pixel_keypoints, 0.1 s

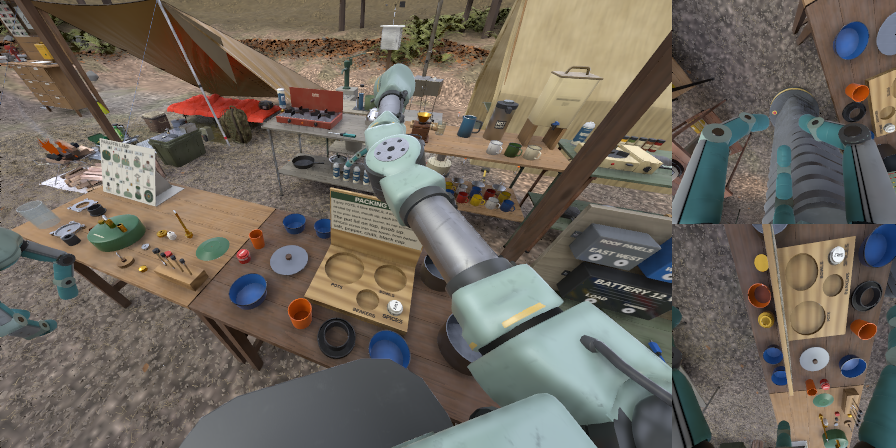R 138 -147 689, 0 74 67, -84 36 -40, 142, tips 0 -108 128, 95 55 129, -95 55 129. L -402 117 306, 0 74 67, 26 -65 72, 40, tips 0 28 147, 24 -14 147, -24 -14 147. Base. Head -15 42. Camera 758, 0 -74 -67

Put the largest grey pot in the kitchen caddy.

R549369498t500499499i501500500m499500499 L121541499232596504176662494t500500500i500499501m500500500 B500500500
